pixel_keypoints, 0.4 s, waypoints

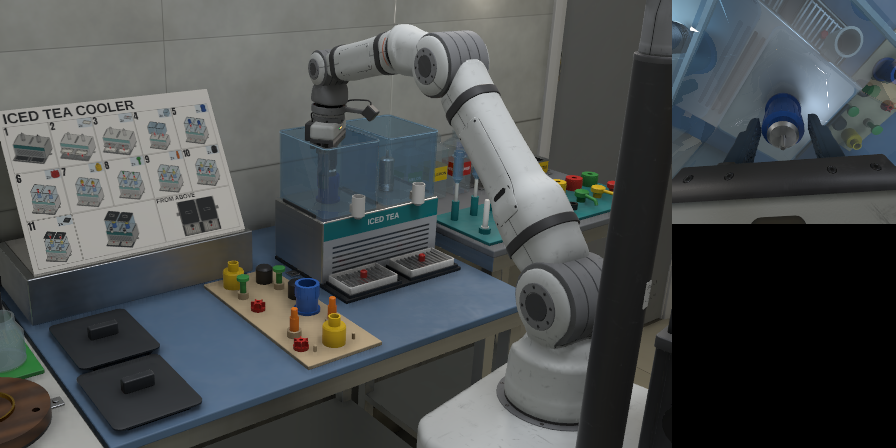R -18 -94 1654, -3 94 35, -23 34 -91, 55. Camera 691, 2 -94 -35

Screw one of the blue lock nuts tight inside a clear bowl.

R492344500480423496502437505
